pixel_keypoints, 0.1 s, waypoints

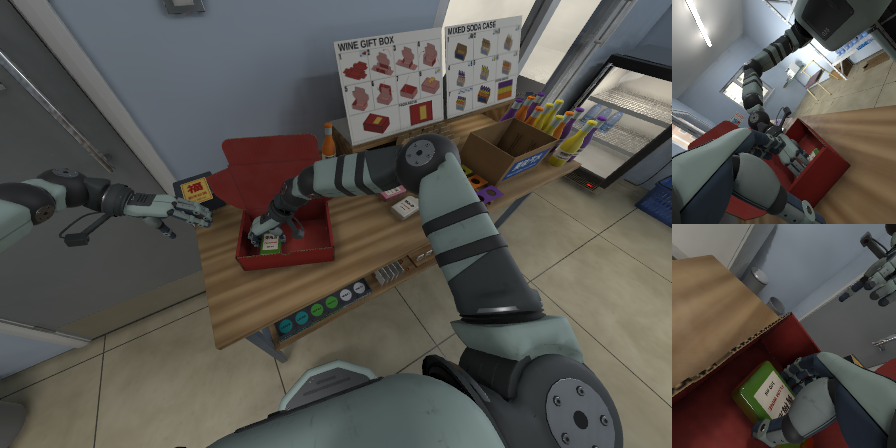R -190 53 644, -1 61 79, -99 10 -9, 55, tips 12 3 104, 17 71 105, 3 71 105, -11 70 102. L -336 11 513, 34 54 77, -93 30 21, 81, tips 13 11 103, 18 -89 104, 3 -90 105, -10 -90 102. Base. Camera 1366, 0 -62 -79

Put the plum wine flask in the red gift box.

R421455396451501414415507411t500492500i500512500m500512500r500513500 L300456499336515499371496501t500500500i500500500m500500500r500500500 B500500500
